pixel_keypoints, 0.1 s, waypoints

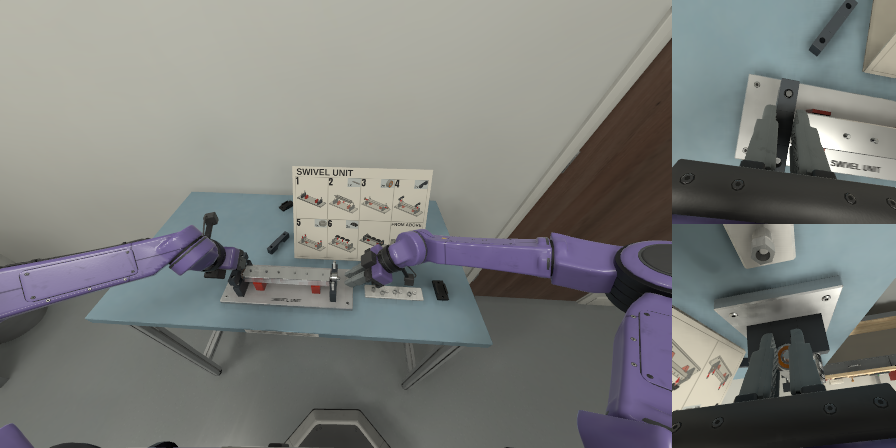R 42 155 633, -68 49 54, -6 71 -70, 16. L -272 108 615, 3 29 96, 100 4 -4, 18. Base. Camera 1481, 0 -71 -71

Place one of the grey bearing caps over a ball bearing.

R548555500514572500514588500 L379552518405562515399561514 B500500500
